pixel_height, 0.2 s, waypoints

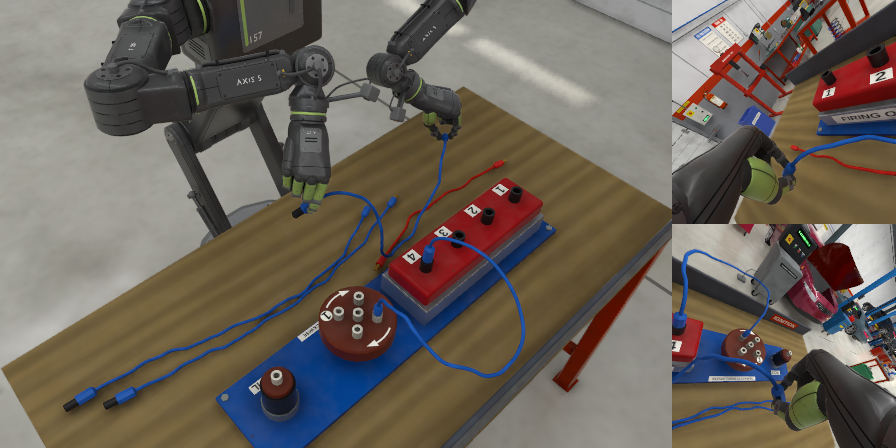R -40 750 704, -15 99 -6, 12 -4 -99, 5, tips 16 34 124, 15 62 125, 6 45 63, -10 42 56, -22 42 51. L 248 878 1027, 21 97 12, -98 20 7, 3, tips 15 -35 124, 16 -60 125, 7 -45 63, -10 -42 56, -22 -42 51. Base. Camera 1004, 0 76 66, 100 0 0

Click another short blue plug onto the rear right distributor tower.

R340190266503505482495t503528487i506470486m500500500r500501499l501500500 L456130137488494498497t502485495i502514495m500500500r499501501l500500500 B500500500
